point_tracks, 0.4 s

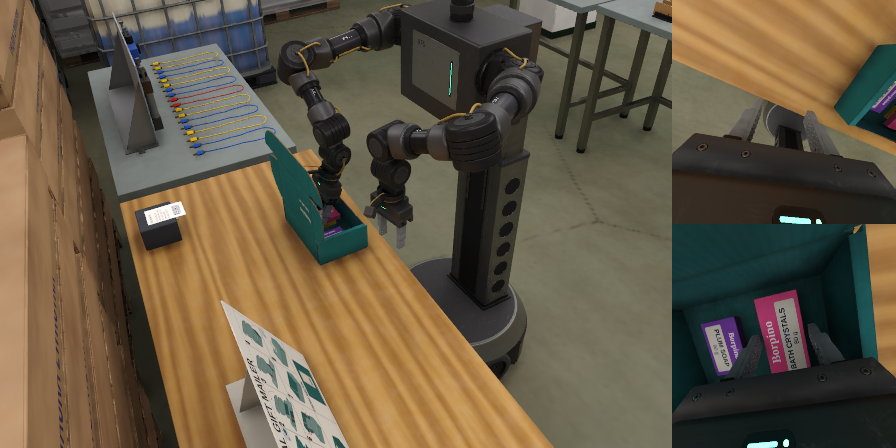R -54 -29 1778, -24 84 48, -45 -53 71, 65. L 144 33 1506, 7 78 62, -59 -47 65, 59. Base. Camera 1117, -7 -78 -62
0: (326.6, 178.8, 1.720)
1: (323.3, 220.9, 1.747)
2: (311.4, 206.3, 1.808)
10: (390.2, 198.2, 1.431)
11: (380.8, 228.4, 1.532)
12: (400.8, 243.2, 1.480)
base: (0.000, 0.000, 0.000)

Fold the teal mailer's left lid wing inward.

0: (326.4, 178.6, 1.720)
1: (324.1, 221.9, 1.742)
2: (310.3, 205.1, 1.812)
10: (379.8, 204.3, 1.411)
11: (371.6, 229.0, 1.519)
12: (392.0, 242.5, 1.483)
